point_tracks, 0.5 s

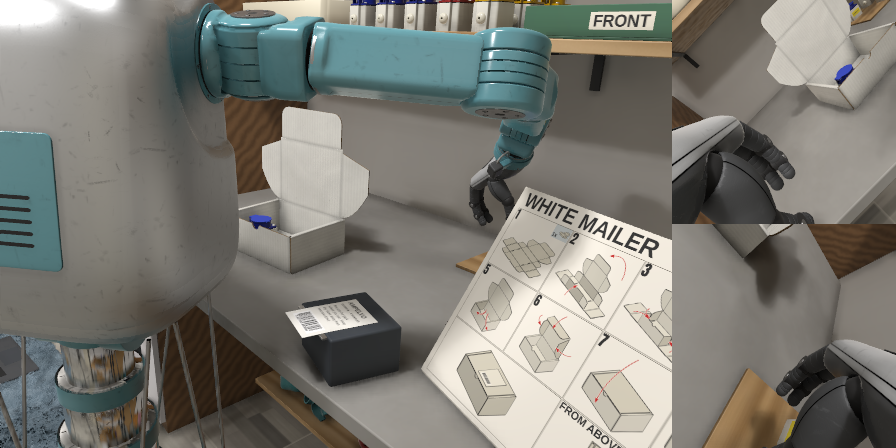R 305 -5 1047, 29 89 34, -46 -18 87, 56, tips 15 11 125, 21 82 125, 4 83 125. L -526 -113 1187, 13 90 42, -81 34 -47, 35, tips 15 -22 124, 21 -72 125, 4 -72 125. Base. Camera 1269, 2 -94 -33
0: (483.4, 161.1, 1.007)
1: (511.1, 223.8, 1.014)
2: (482.3, 216.8, 1.081)
3: (0.015, 0.011, 0.125)
4: (0.021, 0.082, 0.125)
5: (0.004, 0.083, 0.125)
10: (71.7, 115.4, 1.137)
11: (76.6, 174.0, 1.174)
12: (103.0, 166.5, 1.200)
13: (0.015, -0.022, 0.124)
14: (0.021, -0.072, 0.125)
15: (0.004, -0.072, 0.125)
base: (0.000, 0.000, 0.000)

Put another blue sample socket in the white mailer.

0: (528.4, 165.3, 0.994)
1: (559.8, 224.0, 1.016)
2: (522.7, 218.8, 1.074)
3: (0.015, 0.010, 0.125)
5: (0.004, 0.083, 0.126)
10: (71.7, 115.4, 1.137)
11: (76.6, 174.0, 1.174)
12: (103.1, 166.5, 1.200)
13: (0.016, -0.022, 0.124)
